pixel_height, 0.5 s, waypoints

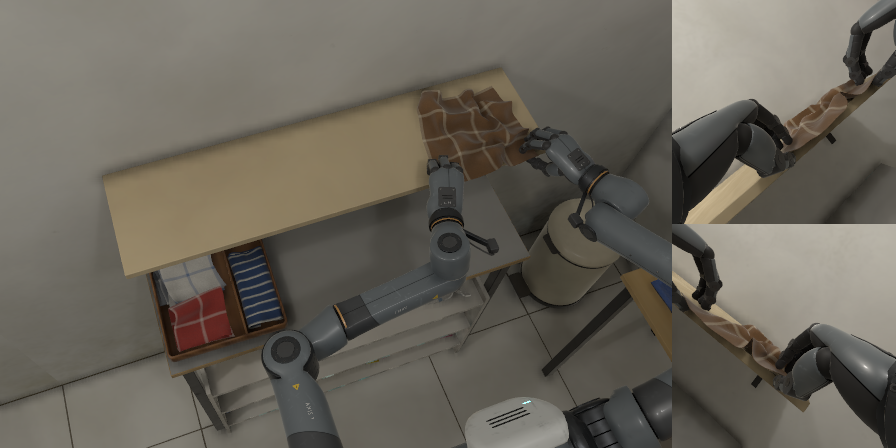R 440 1159 811, -42 72 55, -44 -69 57, 10, tips 17 34 123, 25 59 124, 6 63 124, -14 58 121. L 255 1160 746, 1 73 68, -1 68 -73, 13, tips 17 -32 123, 25 -61 125, 6 -63 124, -14 -59 121. Base. Camera 1501, 2 88 48, 100 -3 0

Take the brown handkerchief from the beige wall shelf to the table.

R530153345498500499492t500503500i500495500m500494500r501493500 L444179343498500500488t500493500i499509500m500510500r500507500
